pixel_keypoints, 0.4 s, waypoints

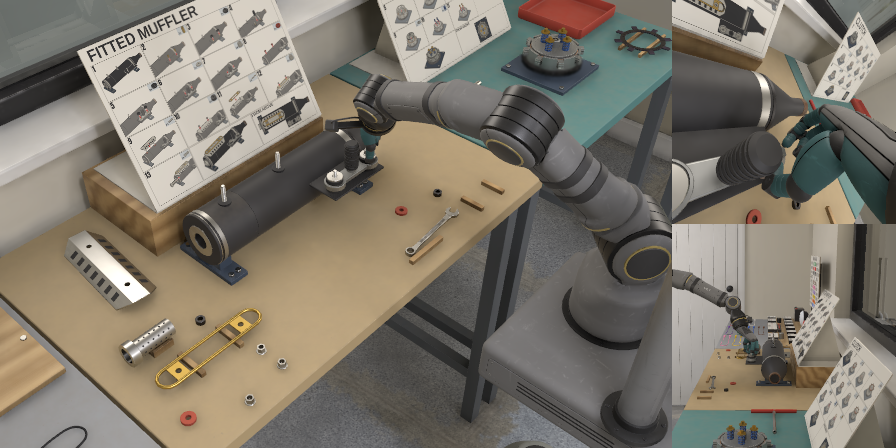R 64 -131 1512, 0 75 66, 9 -66 75, 10, tips 15 23 91, 15 55 92, 6 37 61. Base. Camera 1828, 0 -75 -66

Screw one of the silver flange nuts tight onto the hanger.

R533312501535400502528390498t500501500i500500500m500500501 B500500500
